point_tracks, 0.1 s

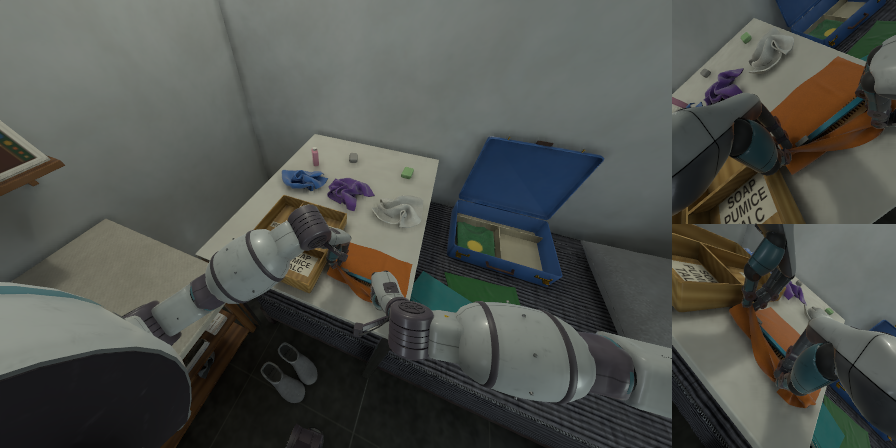R 126 227 684, 1 55 84, 1 -84 55, 0, tips 21 50 154, 31 60 154, 6 61 155. L -3 128 739, -9 76 64, -53 51 -68, 0, tips 22 -51 152, 30 -69 154, 6 -65 152. Base. Head 22 49. Camera 689, 0 -66 -75
0: (383.0, 284.8, 0.584)
1: (376.4, 300.6, 0.679)
2: (375.9, 293.9, 0.690)
3: (0.021, 0.050, 0.154)
4: (0.031, 0.060, 0.154)
5: (0.006, 0.061, 0.155)
10: (337.7, 235.2, 0.662)
11: (332.4, 263.6, 0.732)
12: (335.6, 259.8, 0.745)
13: (0.022, -0.051, 0.152)
14: (0.030, -0.069, 0.154)
15: (0.006, -0.065, 0.152)
base: (0.000, 0.000, 0.000)
head: (0.383, 0.849)

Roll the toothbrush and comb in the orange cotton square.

0: (384.9, 281.3, 0.579)
1: (378.1, 298.6, 0.672)
2: (377.5, 291.8, 0.683)
3: (0.024, 0.070, 0.146)
4: (0.029, 0.048, 0.150)
5: (0.007, 0.054, 0.151)
10: (337.6, 235.1, 0.662)
11: (332.3, 263.5, 0.732)
12: (335.6, 259.7, 0.745)
13: (0.023, -0.063, 0.147)
14: (0.029, -0.058, 0.150)
15: (0.006, -0.064, 0.152)
